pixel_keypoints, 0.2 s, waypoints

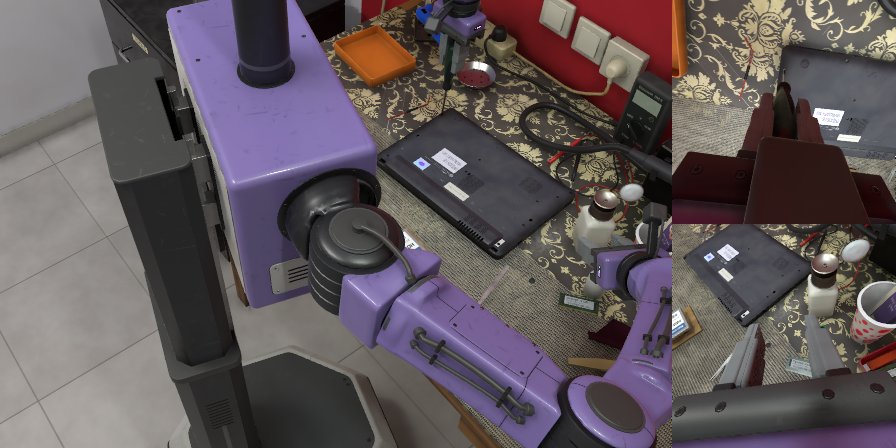R 410 34 1150, -8 -27 96, 99 -8 6, 42. L 229 -321 1464, 0 63 78, 62 61 -49, 23. Base. Camera 1096, -1 -63 -78

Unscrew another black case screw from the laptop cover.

R797569500742534500781529500 L617179505615256512605258496 B500500500
